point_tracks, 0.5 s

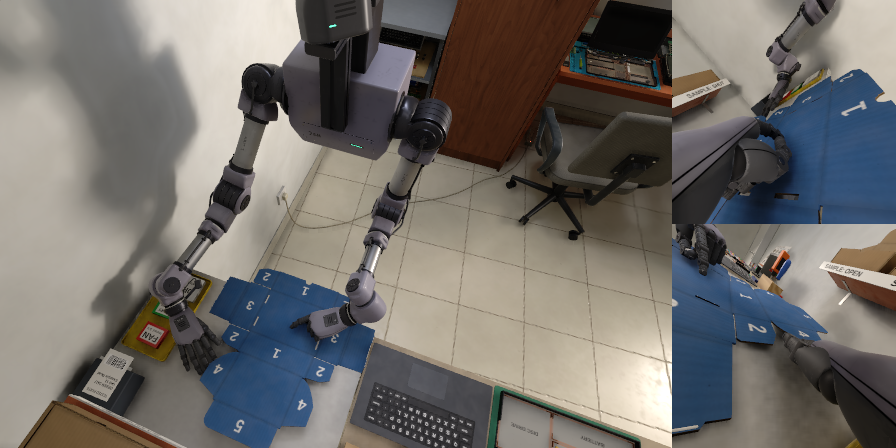R -401 365 1103, 13 71 69, 52 54 -66, 30, tips 56 104 74, 30 144 97, 5 153 102, -20 144 98, -44 122 85. L -72 324 1117, -36 57 74, 91 4 42, 0, tips 32 -78 95, 27 -111 121, 5 -40 64, -11 -37 59, -27 -36 55. Base. Camera 1921, 1 -54 -84
0: (188.2, 321.6, 1.020)
1: (201.9, 336.0, 1.119)
2: (206.5, 348.4, 1.087)
3: (0.056, 0.104, 0.074)
4: (0.030, 0.144, 0.097)
5: (0.005, 0.153, 0.102)
6: (-0.020, 0.144, 0.098)
7: (-0.044, 0.122, 0.085)
10: (325.1, 312.6, 1.028)
11: (314.9, 327.2, 1.121)
12: (308.8, 327.7, 1.113)
13: (0.032, -0.078, 0.095)
14: (0.027, -0.111, 0.121)
15: (0.005, -0.040, 0.064)
16: (-0.011, -0.037, 0.059)
17: (-0.027, -0.036, 0.055)
base: (0.000, 0.000, 0.000)

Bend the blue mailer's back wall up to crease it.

0: (193.0, 312.8, 1.006)
1: (209.7, 331.8, 1.097)
2: (216.2, 341.2, 1.063)
3: (0.057, 0.103, 0.075)
4: (0.030, 0.143, 0.096)
7: (-0.045, 0.122, 0.085)
10: (324.7, 312.9, 1.034)
11: (315.7, 327.2, 1.128)
12: (309.6, 327.8, 1.120)
14: (0.026, -0.096, 0.125)
15: (0.005, -0.041, 0.064)
16: (-0.011, -0.038, 0.058)
